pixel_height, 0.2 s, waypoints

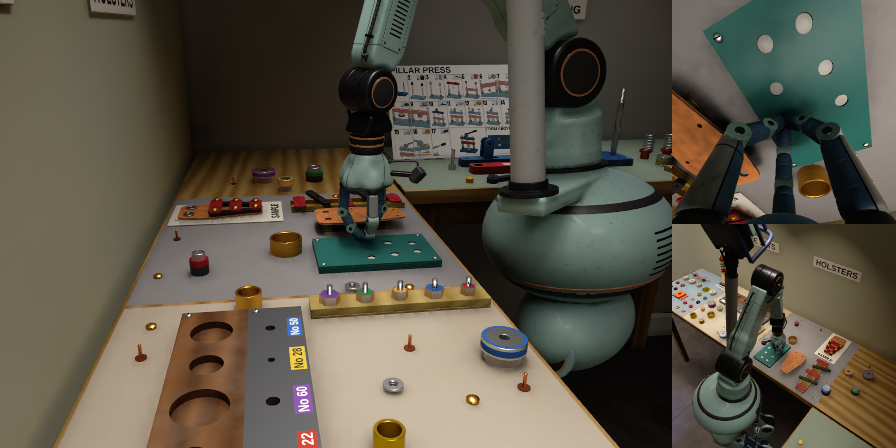R 51 350 935, 0 100 0, -72 0 -69, 0, tips 0 -7 146, 7 4 147, -7 4 147. Base. Camera 379, 0 33 94, 100 0 0

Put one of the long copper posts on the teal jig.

R364233029500500500501t500499500i501501500m499500500
